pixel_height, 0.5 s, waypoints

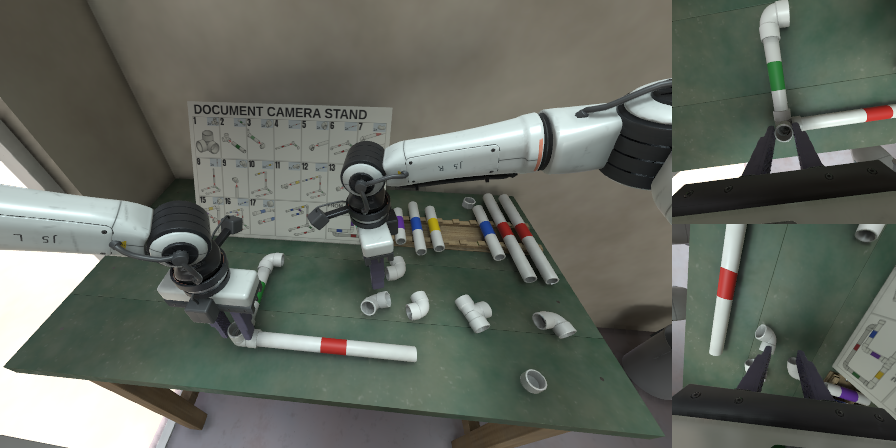R 81 460 332, 16 99 3, -12 -1 99, 46. L -183 481 217, -1 100 1, 100 1 -9, 32. Base. Head -10 44. Camera 535, 0 69 72, 100 0 0

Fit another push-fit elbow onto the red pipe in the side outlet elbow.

R381260071502494478500 L236329054501500498468 B500500500
